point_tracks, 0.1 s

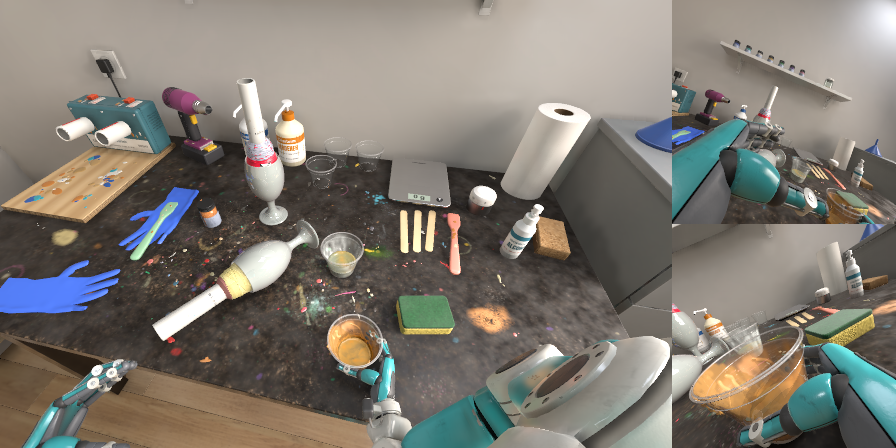R 37 211 486, -68 -35 65, 71 -53 46, 62, tips 10 -10 80, 14 63 83, 2 60 83, -9 59 80, -18 54 72. L -223 190 298, 96 -17 24, 26 89 -38, 63, tips 10 8 81, 14 -69 82, 3 -70 83, -8 -70 80, -19 -69 68. Head -33 45. Camera 1286, 0 -71 -70
0: (418.2, 400.9, 0.408)
1: (340.0, 365.9, 0.467)
2: (372.9, 330.6, 0.505)
3: (0.010, -0.010, 0.080)
4: (0.014, 0.063, 0.083)
5: (0.002, 0.060, 0.083)
6: (-0.009, 0.059, 0.080)
7: (-0.018, 0.054, 0.072)
10: (-24.4, 447.2, 0.269)
11: (119.5, 453.6, 0.282)
12: (121.9, 362.6, 0.314)
13: (0.010, 0.008, 0.081)
14: (0.014, -0.069, 0.082)
15: (0.003, -0.070, 0.083)
16: (-0.008, -0.070, 0.080)
17: (-0.019, -0.069, 0.068)
head: (-0.580, 0.780)

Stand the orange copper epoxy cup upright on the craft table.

0: (418.3, 400.7, 0.408)
1: (343.2, 362.4, 0.470)
2: (370.2, 333.5, 0.501)
3: (0.010, 0.006, 0.084)
4: (0.014, 0.056, 0.084)
5: (0.002, 0.050, 0.082)
6: (-0.008, 0.057, 0.080)
10: (-24.4, 447.0, 0.269)
11: (119.5, 453.5, 0.282)
12: (122.0, 362.5, 0.314)
